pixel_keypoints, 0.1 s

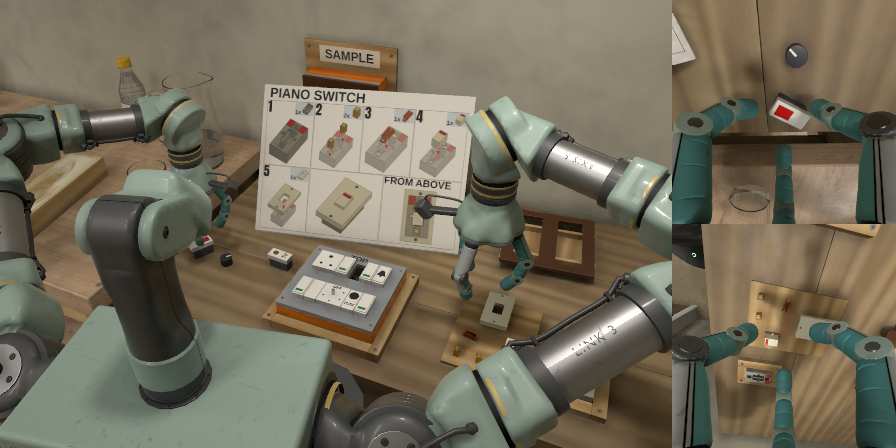R 215 81 834, 5 80 59, 69 -45 56, 56, tips 0 -36 146, 31 18 147, -31 18 146. L -263 7 1097, 3 81 59, 7 59 -81, 56, tips 0 36 146, 31 -18 147, -31 -18 147. Base. Camera 707, -4 -80 -59

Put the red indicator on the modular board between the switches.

R652481500t500500500i500500500m500499500 L355434507365530505368492509t500500500i501500500m500500500 B500500500
